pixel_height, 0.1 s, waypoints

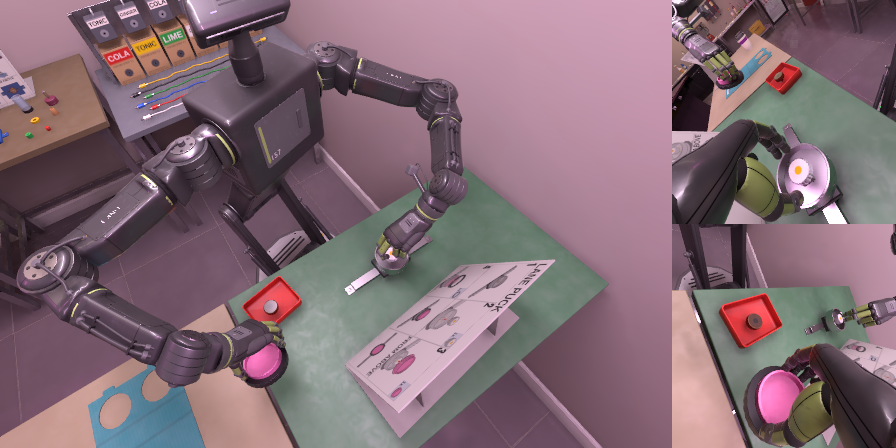R -213 732 150, 9 96 -28, 46 21 86, 73, tips 16 4 125, 21 90 126, 4 94 125, -12 90 122, -27 89 109. L 110 771 427, -1 100 -1, 87 2 49, 49, tips 15 -14 124, 24 -78 125, 6 -79 126, -10 -40 65, -21 -40 58. Base. Camera 870, -5 83 55, 100 6 0

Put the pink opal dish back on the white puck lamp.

R275340136500480508485t501522499i499487500m500495500r501498500l499501500 L409241120497485496501t500500500i500500500m500500499r500500501l500500501 B500500500
